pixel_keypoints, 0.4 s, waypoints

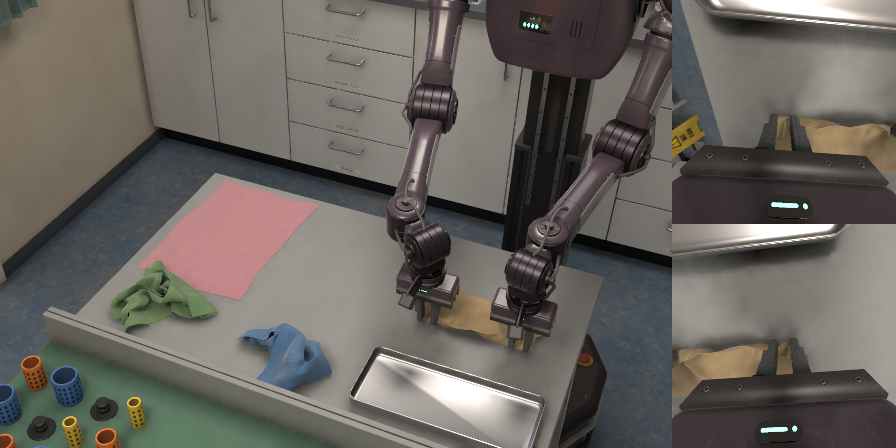R 180 181 1713, 8 69 72, -91 -25 33, 18. L 347 225 1653, 7 69 72, -91 -26 33, 18. Base. Camera 2069, -1 -78 -62

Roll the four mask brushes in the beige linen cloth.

R588572494598642489575631491 L688613492668672490694684487 B500500500
